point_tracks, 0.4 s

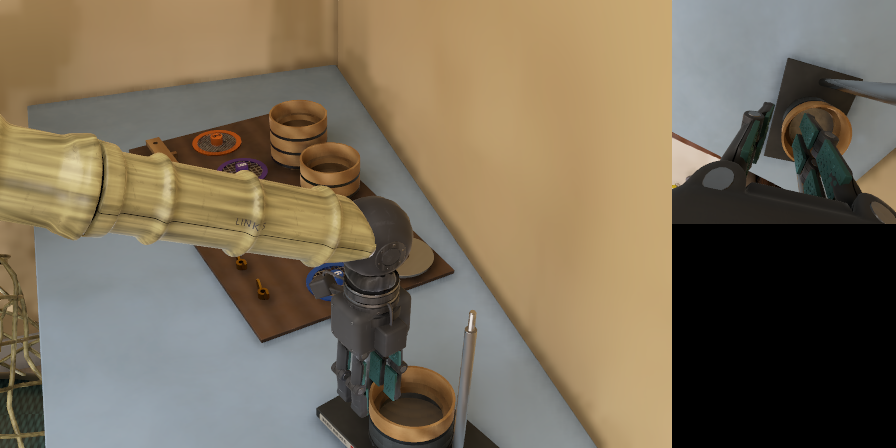R 41 199 1124, 0 81 59, 82 -34 46, 37. Base. Camera 942, 0 -81 -58
0: (369.9, 311.5, 1.053)
1: (349.3, 394.4, 1.111)
2: (386.2, 375.1, 1.137)
base: (0.000, 0.000, 0.000)

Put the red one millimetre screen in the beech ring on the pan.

0: (312.4, 265.5, 1.098)
1: (293.2, 344.9, 1.159)
2: (333.6, 332.2, 1.179)
